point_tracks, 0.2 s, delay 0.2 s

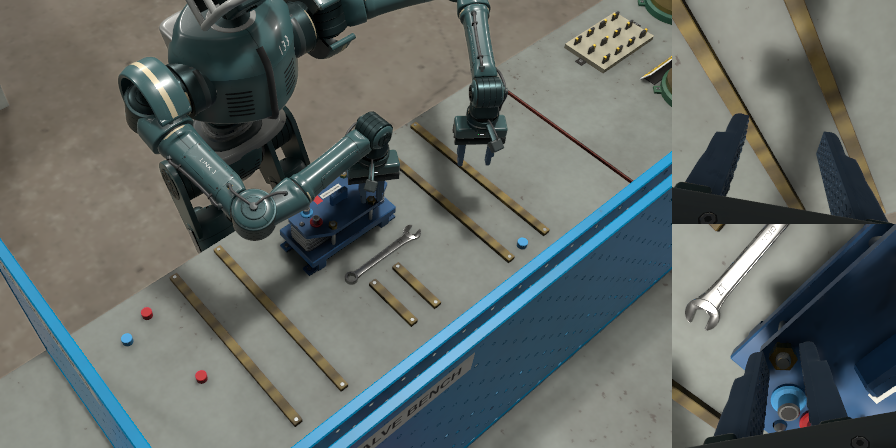R 78 -63 1825, 1 61 79, -99 13 -9, 24. L 316 -148 1874, 1 61 79, -100 2 -1, 52. Base. Camera 2364, 0 -61 -80
0: (371.5, 158.6, 1.730)
1: (379.7, 193.5, 1.827)
2: (360.2, 196.0, 1.823)
10: (480.2, 121.3, 1.779)
11: (457.5, 158.7, 1.874)
12: (488.8, 157.9, 1.875)
base: (0.000, 0.000, 0.000)

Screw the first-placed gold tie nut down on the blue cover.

0: (359.2, 130.4, 1.711)
1: (368.1, 166.4, 1.810)
2: (348.7, 170.3, 1.803)
10: (480.2, 121.2, 1.779)
11: (457.4, 158.6, 1.874)
12: (488.7, 157.9, 1.875)
